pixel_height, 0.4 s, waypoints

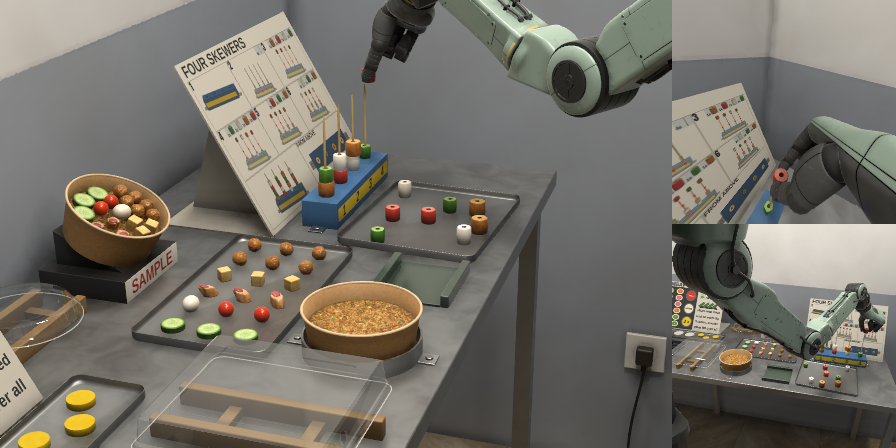R 47 470 1844, -42 91 7, 18 1 98, 7, tips 20 38 148, 21 74 150, 8 54 76, -13 51 67. Base. Camera 672, -1 38 93, 100 2 0

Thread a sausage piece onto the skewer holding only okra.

R365084174500500500493t501515496i502486496m500499500r500499501 B500500500
